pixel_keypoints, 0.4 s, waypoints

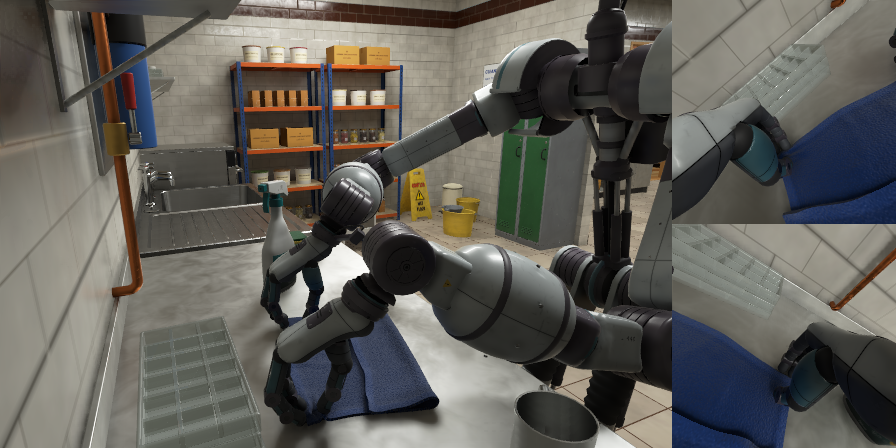R -83 189 866, 2 97 25, -99 6 -15, 27, tips 21 34 153, 30 81 155, 6 82 154. L -33 258 610, 3 96 26, 98 -7 16, 15, tips 21 -43 150, 30 -77 152, 6 -80 153. Camera 425, -2 -97 -26

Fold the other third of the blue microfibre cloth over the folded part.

R455558502467639502447642503t501498500i500492500m500493500 L472659501481770499467772502t503474491i499517495m500511497
